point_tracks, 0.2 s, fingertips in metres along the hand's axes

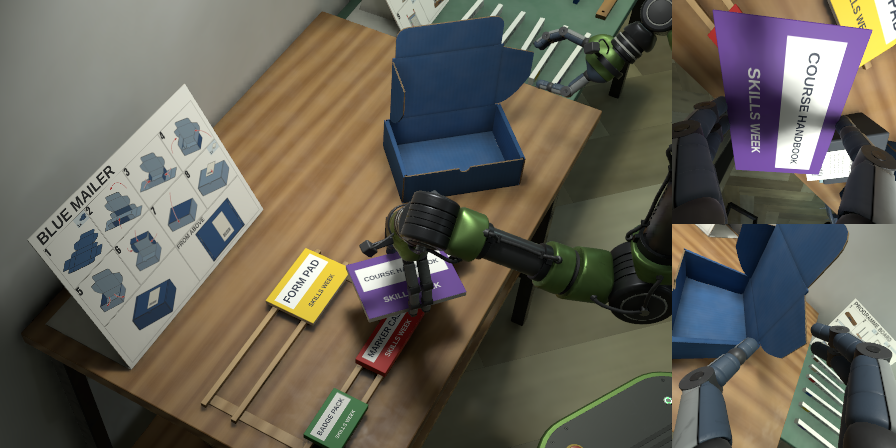R 402 -310 1886, -87 1 50, 1 -100 3, 59, tips 0 -39 145, 12 37 146, -12 38 146. L 118 90 1661, 0 65 76, -32 -72 62, 115, tips 0 66 146, 12 -66 147, -12 -66 147. Base. Camera 1444, 0 -65 -76
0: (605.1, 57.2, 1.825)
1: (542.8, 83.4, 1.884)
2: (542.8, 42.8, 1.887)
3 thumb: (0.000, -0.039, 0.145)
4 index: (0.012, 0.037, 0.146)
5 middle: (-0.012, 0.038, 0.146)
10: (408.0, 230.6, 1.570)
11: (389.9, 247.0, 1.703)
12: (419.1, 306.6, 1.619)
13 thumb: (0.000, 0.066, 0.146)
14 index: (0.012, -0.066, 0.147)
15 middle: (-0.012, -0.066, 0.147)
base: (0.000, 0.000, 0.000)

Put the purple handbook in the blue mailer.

0: (603.0, 42.5, 1.851)
1: (540.4, 70.7, 1.888)
2: (537.1, 29.2, 1.878)
10: (425.5, 198.7, 1.613)
11: (409.2, 219.2, 1.742)
12: (433.0, 270.4, 1.667)
13 thumb: (0.000, 0.052, 0.149)
14 index: (0.012, -0.053, 0.149)
15 middle: (-0.012, -0.054, 0.149)
